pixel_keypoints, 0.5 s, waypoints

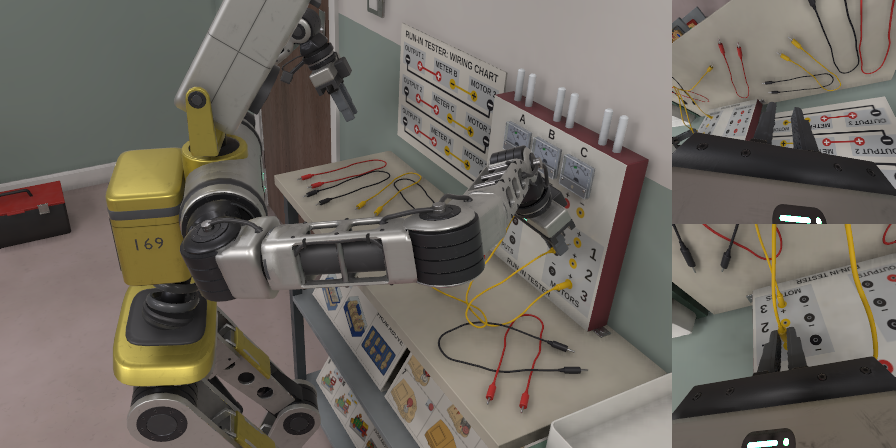R 379 35 1146, 53 57 63, -41 -47 78, 10. L 30 -244 1461, 47 79 38, 19 -51 84, 23. Base. Camera 798, -1 -85 -52

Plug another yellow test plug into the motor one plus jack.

R705464508732529511724521504 L487260500 B500500500
